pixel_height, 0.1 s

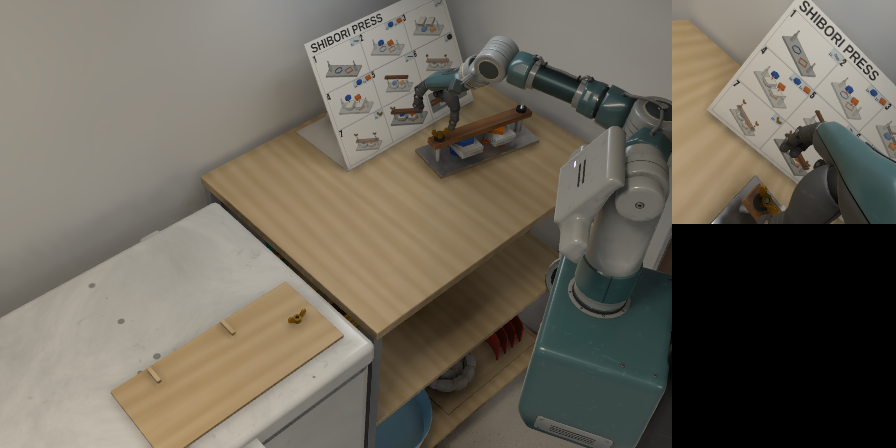R 220 1040 1386, -5 100 4, -73 -6 68, 76, tips 15 3 124, 23 93 125, 6 95 125, -10 40 66, -22 38 60. Base. Camera 1179, 0 70 71, 100 0 0

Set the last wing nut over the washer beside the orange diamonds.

R423128145509501510481t500512500i500488500m500488500r500500500l500500500 B500500500
